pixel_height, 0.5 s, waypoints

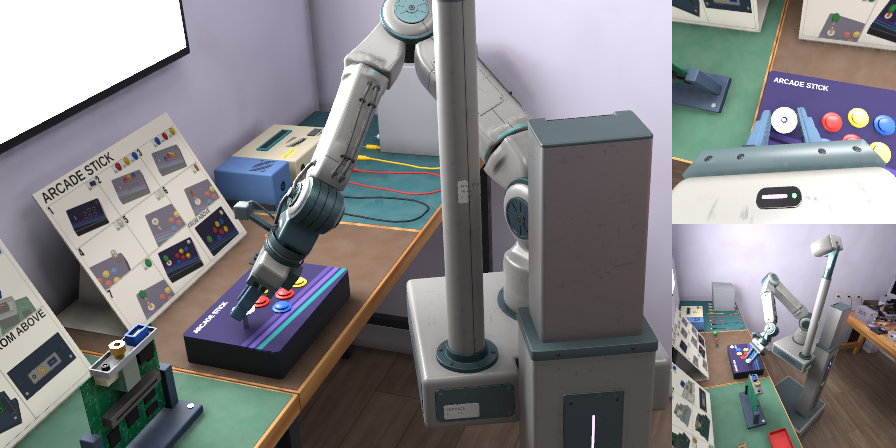R -222 767 1335, -62 78 10, 15 -1 99, 37. Base. Camera 867, -4 43 90, 100 9 0

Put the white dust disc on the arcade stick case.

R243311087500500500495 B500500500
